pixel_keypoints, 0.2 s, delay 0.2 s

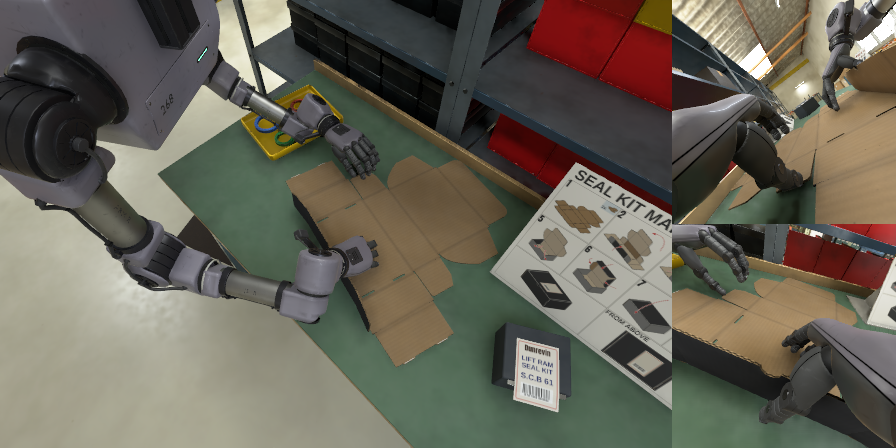R 21 74 910, -15 24 96, 87 -42 24, 95, tips 15 -6 124, 26 104 125, 5 104 125, -16 103 122, -39 101 104. L 60 -135 1012, 48 82 30, -40 -10 91, 58, tips 13 -7 125, 23 -79 125, 5 -79 125, -14 -80 122, -35 -80 110. Base. Camera 841, -6 -52 -85

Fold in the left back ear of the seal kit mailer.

R516534513485561509523533512t501500500i500500500m500500500r501490502l500500501 L503359470517420474529423490t505485499i500500500m500500500r500500500l500500500 B500500500
